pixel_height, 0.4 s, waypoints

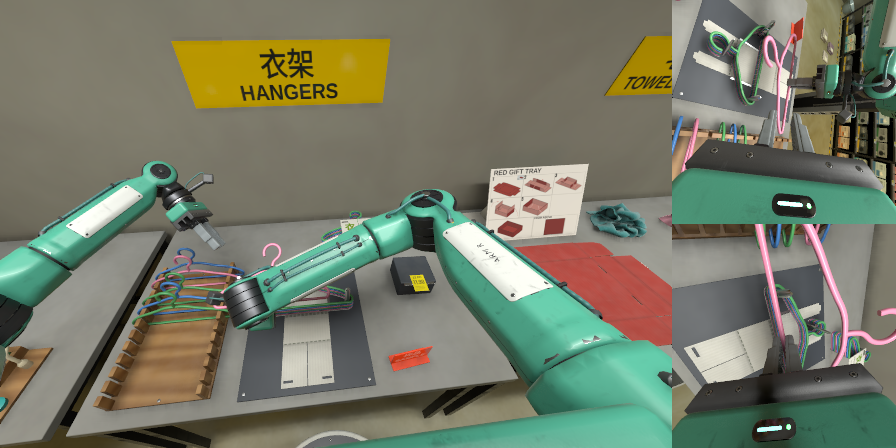R -167 581 322, -5 88 48, -9 -48 87, 6. L -307 463 424, 62 65 -43, 9 -60 -79, 22. Base. Camera 744, 0 68 73, 100 0 0

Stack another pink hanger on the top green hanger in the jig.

R291294141464500496494 L159267248552500506500 B500500500
